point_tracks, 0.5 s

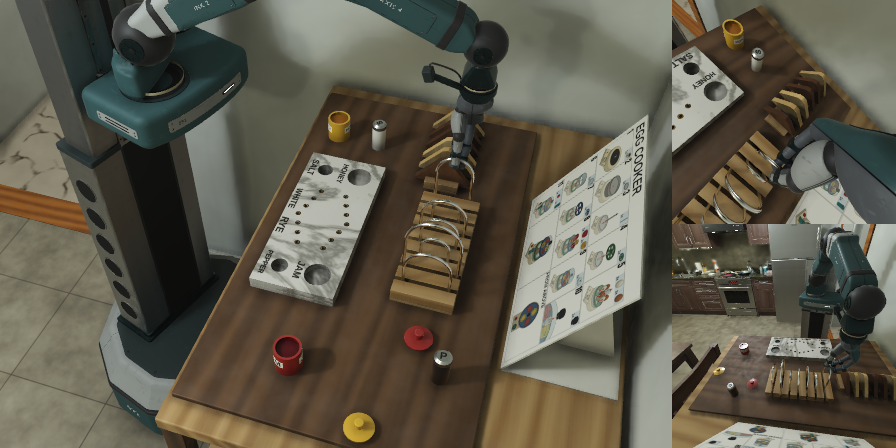R 223 -117 1340, -18 96 20, 25 -15 96, 0, tips 15 39 125, 21 53 125, 4 54 125. Base. Camera 1066, 0 -68 -73
0: (469.0, 95.6, 1.316)
1: (454.7, 160.5, 1.330)
2: (455.7, 159.8, 1.349)
3: (0.015, 0.039, 0.125)
4: (0.021, 0.053, 0.125)
5: (0.004, 0.054, 0.125)
base: (0.000, 0.000, 0.000)

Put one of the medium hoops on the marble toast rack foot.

0: (440.1, 74.4, 1.262)
1: (425.0, 142.1, 1.276)
2: (426.5, 141.7, 1.295)
3: (0.015, 0.041, 0.124)
4: (0.021, 0.052, 0.125)
5: (0.004, 0.053, 0.125)
